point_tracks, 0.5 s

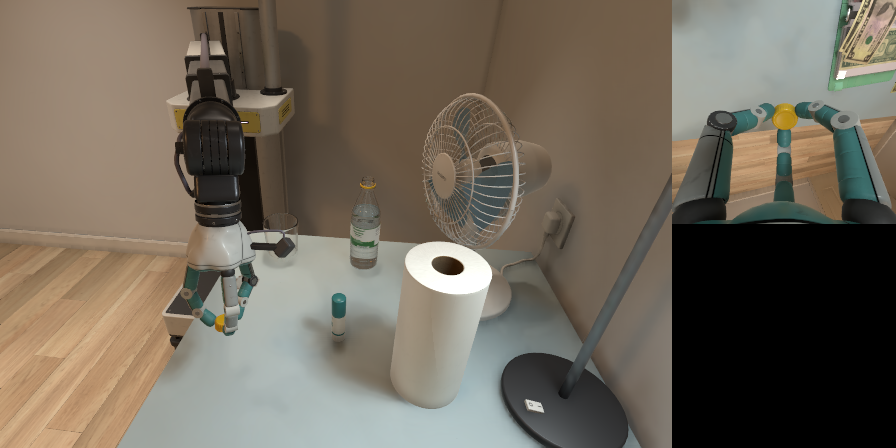R -163 138 549, -3 96 29, -54 23 -81, 27, tips 0 -21 146, 20 12 146, -18 11 146. Camera 1279, 1 -85 -52
0: (219.4, 239.9, 0.514)
1: (236.2, 309.8, 0.568)
2: (211.3, 323.7, 0.530)
3: (0.000, -0.021, 0.146)
4: (0.020, 0.012, 0.146)
5: (-0.018, 0.011, 0.146)

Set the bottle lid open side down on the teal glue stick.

0: (269.0, 218.2, 0.556)
1: (284.0, 292.1, 0.586)
2: (265.2, 297.4, 0.567)
3: (0.000, -0.016, 0.145)
4: (0.014, 0.007, 0.144)
5: (-0.013, 0.007, 0.144)
